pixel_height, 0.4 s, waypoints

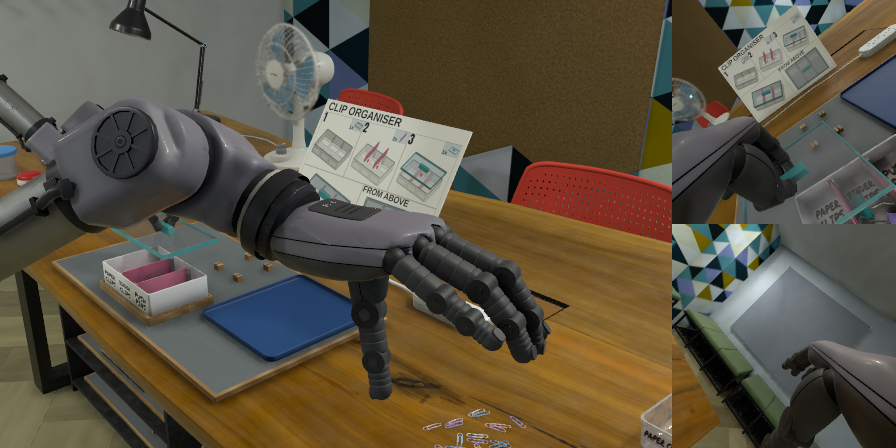R 77 253 400, 45 83 -34, 77 -55 -31, 96, tips 15 -12 123, 26 105 124, 5 106 125, -16 106 122, -40 102 103. L -318 473 1207, 2 100 0, -72 1 -69, 7, tips 15 -34 124, 21 -56 125, 5 -56 125, -12 -42 56, -28 -39 51. Base. Camera 589, 0 37 93, 100 0 0

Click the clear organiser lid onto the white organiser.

R449357335 L152238115499505500493t502484495i499509497m500507496r500500500l500500500
